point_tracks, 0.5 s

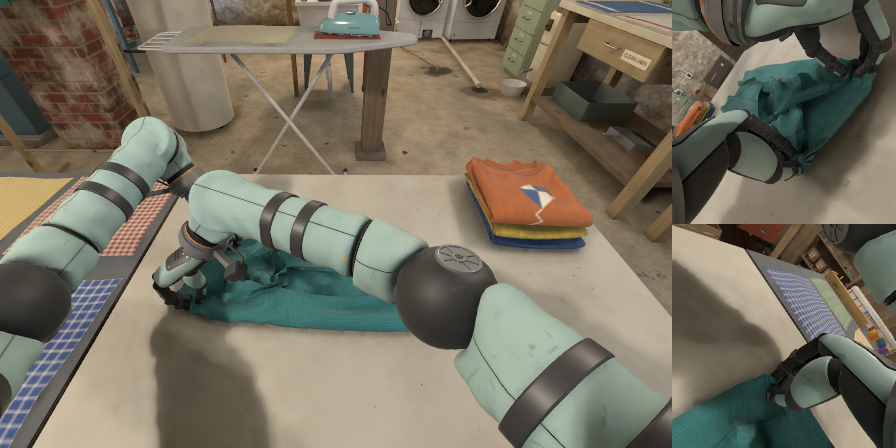R -233 123 501, 0 72 70, -97 18 -18, 7, tips 12 29 104, 18 49 106, 4 47 105. L -210 36 591, 1 72 70, -91 -29 31, 6, tips 13 -29 105, 18 -48 105, 4 -49 105. Base. Head 0 28. Camera 451, 0 -72 -69
0: (160.7, 250.9, 0.417)
1: (198.8, 297.9, 0.503)
2: (181.3, 301.7, 0.498)
3: (0.012, 0.029, 0.104)
4: (0.018, 0.049, 0.106)
5: (0.004, 0.047, 0.105)
10: (205.8, 192.0, 0.507)
11: (219.0, 239.7, 0.595)
12: (230.1, 243.9, 0.587)
13: (0.013, -0.029, 0.105)
14: (0.018, -0.048, 0.105)
15: (0.004, -0.049, 0.105)
base: (0.000, 0.000, 0.000)
head: (0.000, 0.497)

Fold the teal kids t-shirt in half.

0: (165.4, 251.8, 0.422)
1: (200.2, 298.8, 0.507)
2: (187.1, 301.7, 0.503)
3: (0.012, 0.034, 0.104)
4: (0.018, 0.039, 0.104)
5: (0.004, 0.039, 0.105)
10: (208.3, 194.8, 0.510)
11: (222.0, 242.5, 0.596)
12: (230.4, 245.8, 0.590)
13: (0.013, -0.032, 0.104)
14: (0.018, -0.045, 0.105)
15: (0.004, -0.040, 0.105)
